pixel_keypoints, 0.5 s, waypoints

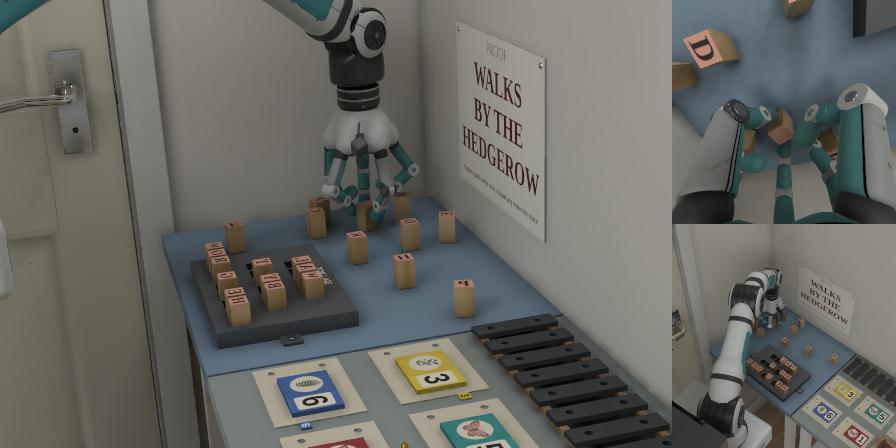R 41 -24 1603, 6 94 35, -56 -25 79, 27, tips 0 -28 146, 26 -9 108, 11 15 147, -11 15 147, -26 -8 108. Camera 559, -6 -94 -34

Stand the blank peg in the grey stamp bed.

R523352501532476506523471494t500508500i500500500m495493499r505493499l500500500
